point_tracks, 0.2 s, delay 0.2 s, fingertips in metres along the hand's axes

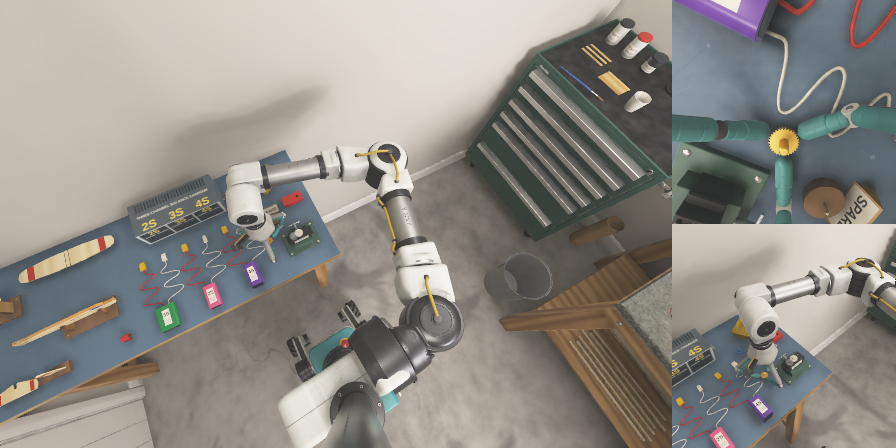R -211 62 948, 0 35 94, -38 -86 33, 28, tips 0 -21 168, 18 10 167, -18 10 167. Camera 891, 0 -36 -93
0: (261.3, 229.7, 0.836)
1: (272.3, 248.6, 0.940)
2: (267.7, 235.5, 0.956)
3 thumb: (0.000, -0.021, 0.168)
4 index: (0.018, 0.010, 0.167)
5 middle: (-0.018, 0.010, 0.167)

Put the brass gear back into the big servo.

0: (261.3, 229.7, 0.836)
1: (271.2, 245.4, 0.944)
2: (268.8, 238.6, 0.952)
3 thumb: (0.000, -0.016, 0.168)
4 index: (0.014, 0.009, 0.168)
5 middle: (-0.014, 0.008, 0.168)
